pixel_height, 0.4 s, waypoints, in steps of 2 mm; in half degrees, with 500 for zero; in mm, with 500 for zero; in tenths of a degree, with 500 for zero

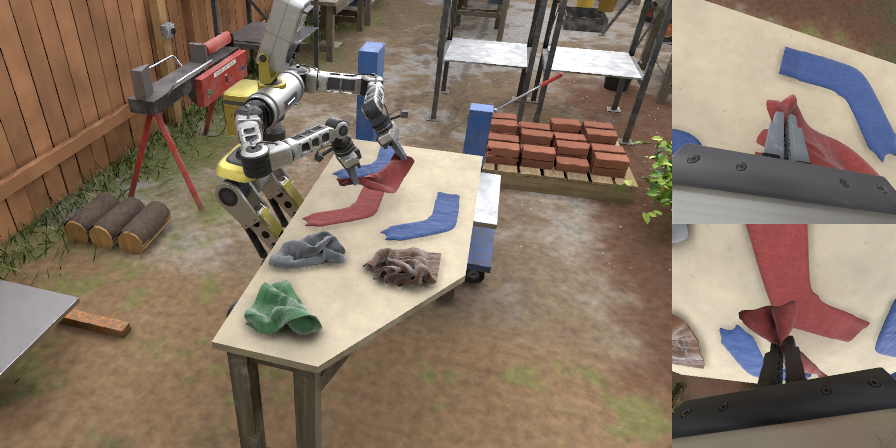R 72 893 1586, 30 95 11, -34 0 94, 5. L 254 892 1764, 57 81 -13, -22 0 -97, 4. Base. Camera 1803, 1 56 83, 100 -1 0

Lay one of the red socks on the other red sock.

R335192449498499503499 L385166449500498502500
